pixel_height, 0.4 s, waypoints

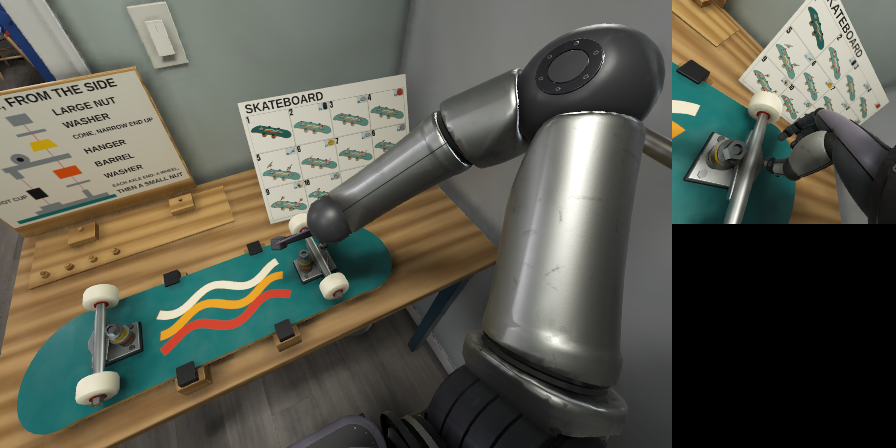R -28 513 367, 0 100 0, -9 0 100, 18, tips 12 18 104, 12 61 106, 5 36 62, -8 33 55. Base. Head -25 52. Camera 636, 0 79 62, 100 0 0

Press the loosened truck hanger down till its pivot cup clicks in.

R322241106t500500500i500500500m500500500r500500500 B500500500
